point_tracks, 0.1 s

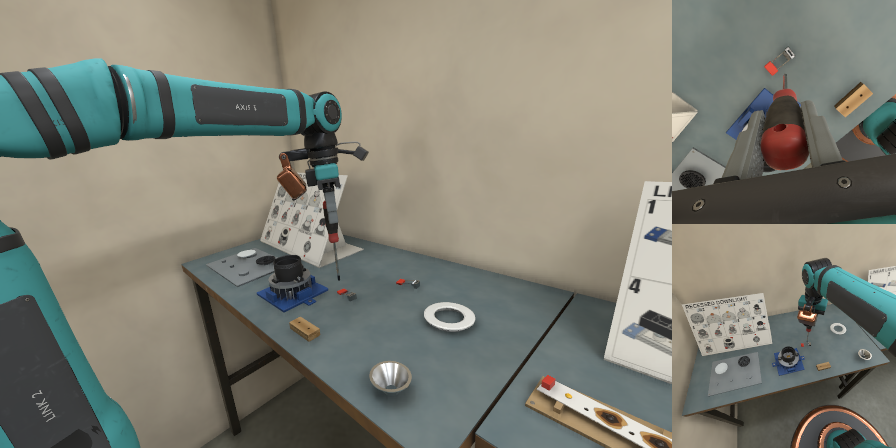R -8 -19 735, 14 95 28, 10 27 -96, 31. Camera 399, -11 -95 -28
0: (323.5, 162.9, 0.702)
1: (330.5, 212.1, 0.760)
2: (332.3, 217.5, 0.711)

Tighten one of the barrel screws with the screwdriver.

0: (303.4, 158.8, 0.708)
1: (309.1, 208.7, 0.761)
2: (314.1, 212.1, 0.723)
